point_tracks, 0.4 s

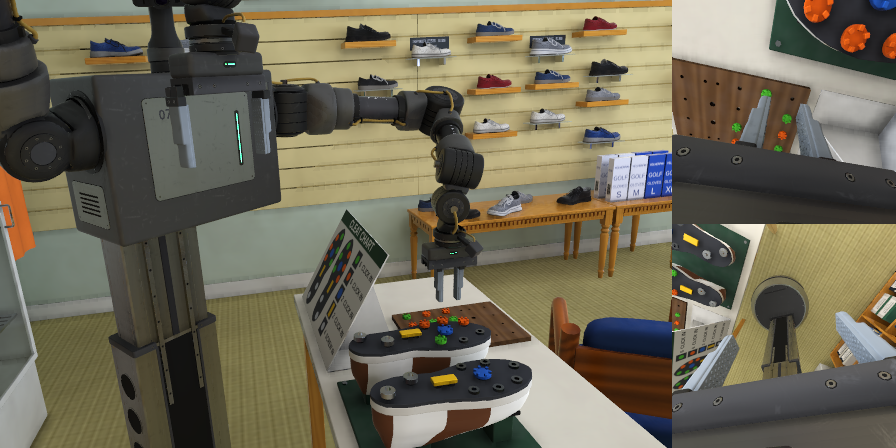R -141 -95 661, 5 96 28, -65 24 -72, 110. L 251 158 1134, 4 96 28, -98 9 -17, 31. Base. Camera 1442, -5 -96 -28
0: (215.6, 52.8, 0.627)
1: (264.0, 143.4, 0.708)
2: (183.0, 157.5, 0.614)
10: (448.2, 242.6, 1.101)
11: (436.6, 295.0, 1.130)
12: (458.0, 292.3, 1.139)
base: (0.000, 0.000, 0.000)

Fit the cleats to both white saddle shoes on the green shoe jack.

0: (216.0, 53.0, 0.627)
1: (264.3, 143.6, 0.707)
2: (183.2, 157.8, 0.614)
10: (449.2, 270.9, 1.174)
11: (438.5, 319.4, 1.203)
12: (458.5, 316.5, 1.212)
